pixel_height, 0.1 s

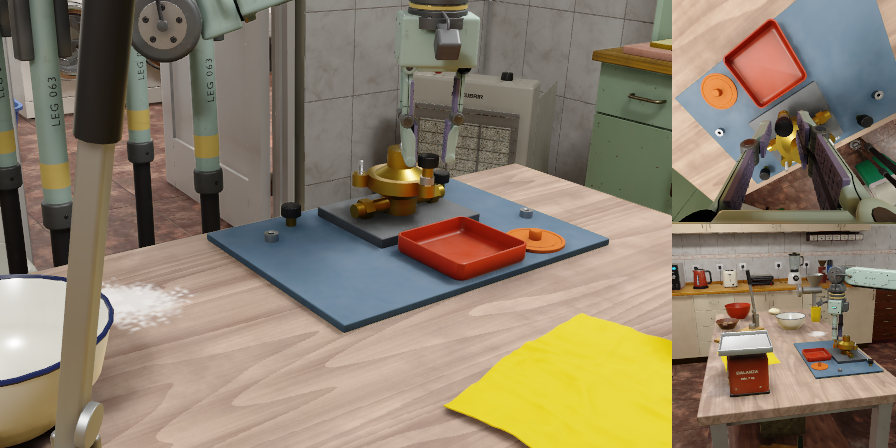R 111 257 913, 0 100 0, -100 0 -4, 32. Camera 371, 1 36 93, 100 -2 0

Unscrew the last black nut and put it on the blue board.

R428147111500500500481
